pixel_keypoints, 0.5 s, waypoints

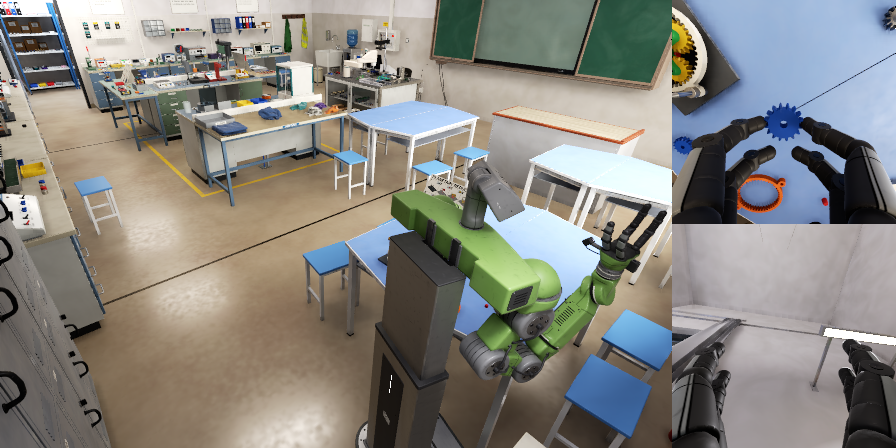R 747 -8 932, -4 -79 -61, -89 31 -34, 126, tips 18 -74 147, 18 74 147, -18 74 147, -18 -74 147. L 550 152 1907, 1 86 52, 99 -6 9, 38, tips 18 26 147, 18 -28 146, -18 -17 144, -18 17 144. Base. Camera 1233, 0 -86 -51

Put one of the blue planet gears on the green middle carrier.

R777547500814481500779508500t500500500i500500500m500500500r500500500 L578505514578533517572537509t500493498i500510498m500500500r500500500 B500500500
